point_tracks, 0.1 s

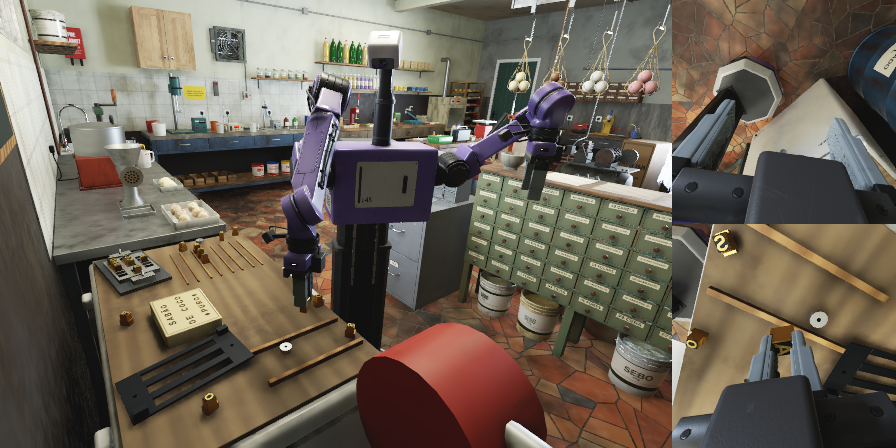R -73 165 788, -3 94 35, -30 33 -90, 17. L 494 -86 901, -3 94 35, -33 32 -89, 94. Base. Camera 562, 3 -93 -36
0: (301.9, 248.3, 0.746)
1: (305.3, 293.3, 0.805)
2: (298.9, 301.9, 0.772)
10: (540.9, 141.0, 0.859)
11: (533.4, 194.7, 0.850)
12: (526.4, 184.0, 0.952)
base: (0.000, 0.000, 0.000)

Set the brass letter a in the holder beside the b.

0: (270.7, 239.0, 0.786)
1: (275.8, 284.8, 0.835)
2: (268.5, 287.7, 0.823)
10: (541.1, 141.0, 0.859)
11: (533.6, 194.7, 0.850)
12: (526.5, 184.1, 0.952)
